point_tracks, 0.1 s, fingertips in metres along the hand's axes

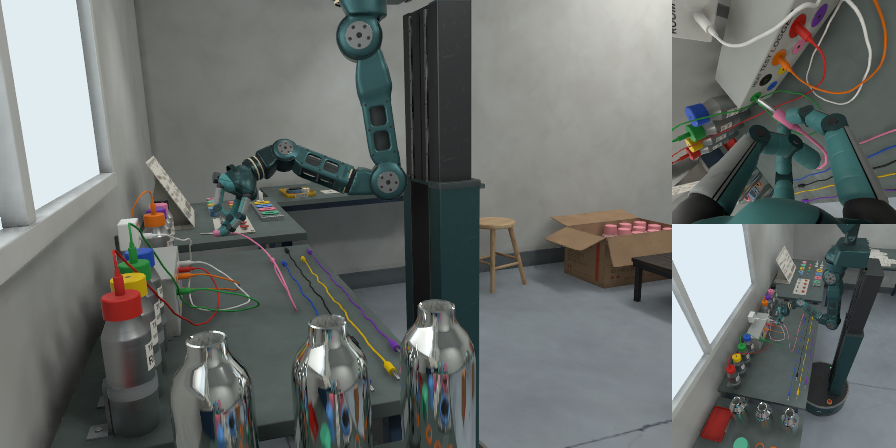R -273 11 1280, -37 91 -18, 83 41 37, 22, tips 0 30 107, 10 6 151, -14 8 152. Base. Camera 447, -5 -98 -20
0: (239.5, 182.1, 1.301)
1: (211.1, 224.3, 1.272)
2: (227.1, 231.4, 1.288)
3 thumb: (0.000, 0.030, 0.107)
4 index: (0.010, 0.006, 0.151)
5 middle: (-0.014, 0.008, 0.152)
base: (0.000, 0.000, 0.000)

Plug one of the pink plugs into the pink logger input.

0: (230.1, 199.1, 1.334)
1: (205.8, 242.3, 1.318)
2: (216.0, 246.4, 1.325)
3 thumb: (0.000, 0.030, 0.106)
4 index: (-0.004, -0.002, 0.142)
5 middle: (0.001, 0.000, 0.144)
